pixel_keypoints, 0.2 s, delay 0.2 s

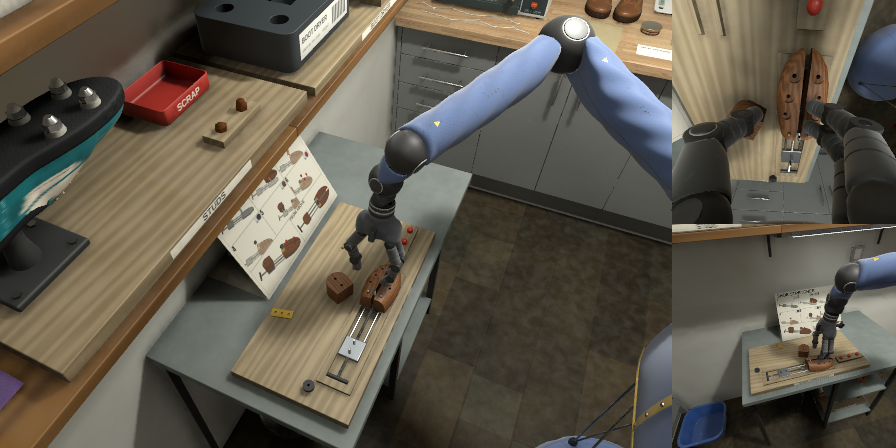R 91 110 1299, -7 78 62, 90 32 -30, 57, tips 0 -40 179, 15 39 180, -15 39 180. Base. Camera 1150, -3 -67 -74

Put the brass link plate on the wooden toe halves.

R541509500504548511568582489t500451499i500552498m500552498 B500500500
